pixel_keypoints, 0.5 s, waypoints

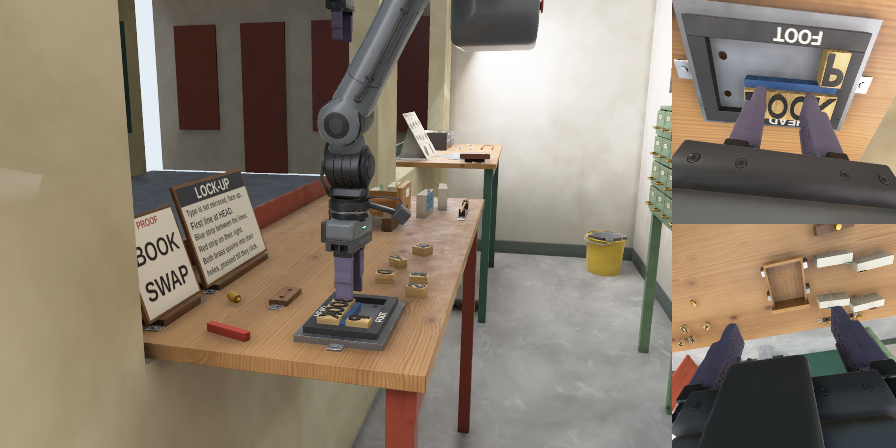R 18 -543 1799, 1 98 21, 29 -20 94, 94. L 23 108 1056, 0 98 21, -37 20 -91, 37. Base. Camera 395, -1 -98 -21

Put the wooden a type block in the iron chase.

R505155500 L501471622492569623512557615 B500500500
